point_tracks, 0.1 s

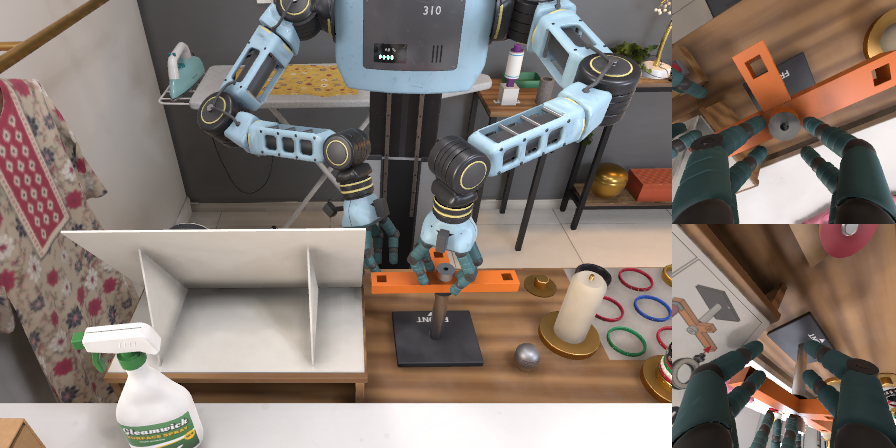R 76 74 926, 26 94 22, 60 -33 72, 42, tips 19 -29 131, 19 29 131, -19 29 131, -19 -29 131. L 182 89 842, 3 79 61, 89 25 -37, 38, tips 18 27 131, 19 -27 131, -19 -27 131, -19 27 131. Base. Camera 780, -2 -79 -61
0: (359.8, 201.5, 0.900)
1: (366.3, 268.7, 0.904)
2: (384.1, 256.0, 0.949)
3: (0.019, -0.029, 0.131)
4: (0.019, 0.029, 0.131)
5: (-0.019, 0.029, 0.131)
6: (-0.019, -0.029, 0.131)
10: (449.6, 219.2, 0.769)
11: (458.3, 280.1, 0.831)
12: (425.2, 270.2, 0.853)
13: (0.018, 0.027, 0.131)
14: (0.019, -0.027, 0.131)
15: (-0.019, -0.027, 0.131)
16: (-0.019, 0.027, 0.131)
base: (0.000, 0.000, 0.000)

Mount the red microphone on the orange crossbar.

0: (359.7, 201.6, 0.900)
1: (366.2, 268.8, 0.904)
2: (384.0, 256.0, 0.949)
10: (456.2, 220.5, 0.767)
11: (461.5, 275.0, 0.842)
12: (433.8, 277.4, 0.839)
13: (0.018, 0.022, 0.131)
14: (0.019, -0.022, 0.131)
15: (-0.019, -0.022, 0.131)
16: (-0.019, 0.022, 0.131)
